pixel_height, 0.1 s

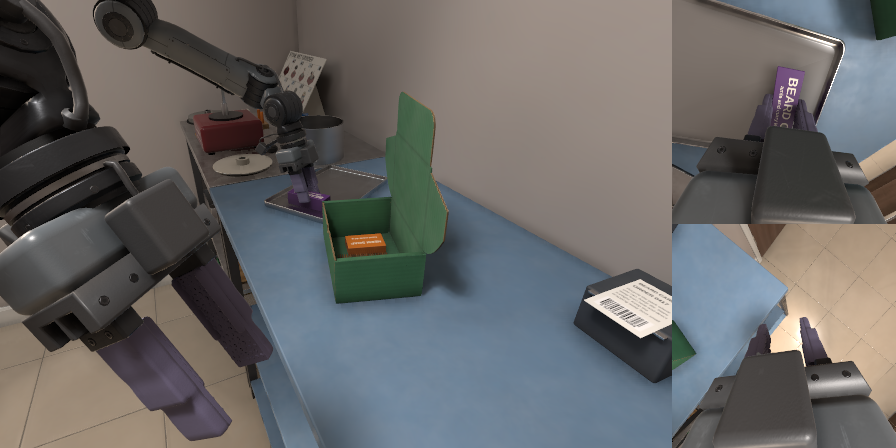R -70 193 160, 50 85 -18, -28 -3 -96, 44. L -73 392 862, 24 96 -14, -50 0 -87, 32. Base. Camera 425, -1 48 88, 100 2 0

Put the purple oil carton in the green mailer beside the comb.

L307191039500500500497 B500500500
